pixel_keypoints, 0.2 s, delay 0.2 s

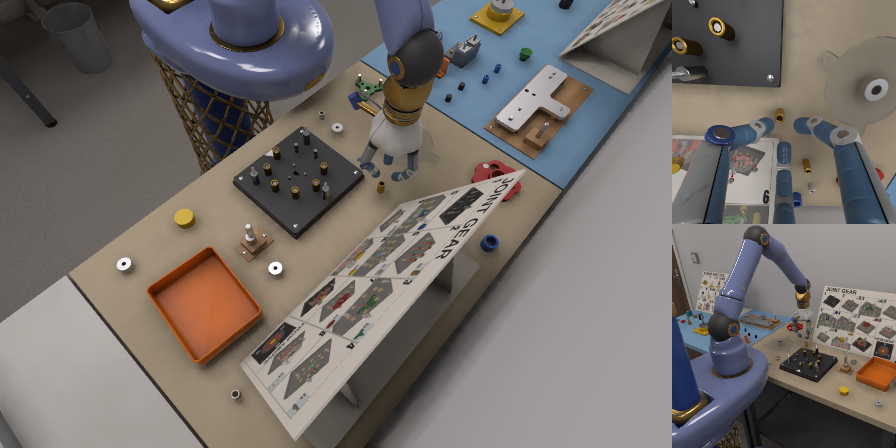R 97 -106 739, -3 46 89, 94 -29 18, 27, tips 0 -21 146, 18 11 146, -18 11 147. Base. Camera 1517, 3 -47 -88

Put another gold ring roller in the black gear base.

R559358511535426508561415509t500500500i500500500m500500500 B500500500
